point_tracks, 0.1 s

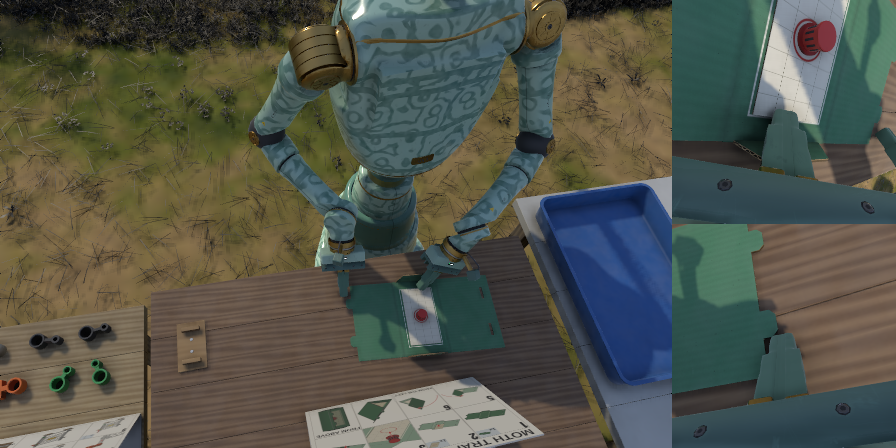R 20 177 1220, 3 93 36, -99 7 -10, 0. L 232 164 1240, -49 73 48, -81 -19 -55, 0. Base. Camera 1972, 5 -48 -88
0: (341.2, 248.7, 1.177)
1: (346.2, 289.7, 1.221)
2: (338.7, 290.4, 1.220)
10: (448.7, 252.8, 1.182)
11: (418.7, 283.5, 1.234)
12: (424.0, 284.3, 1.245)
base: (0.000, 0.000, 0.000)

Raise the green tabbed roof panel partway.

0: (341.2, 249.7, 1.181)
1: (346.2, 290.5, 1.226)
2: (338.7, 291.2, 1.224)
10: (448.0, 254.3, 1.190)
11: (418.3, 284.5, 1.242)
12: (423.6, 285.3, 1.253)
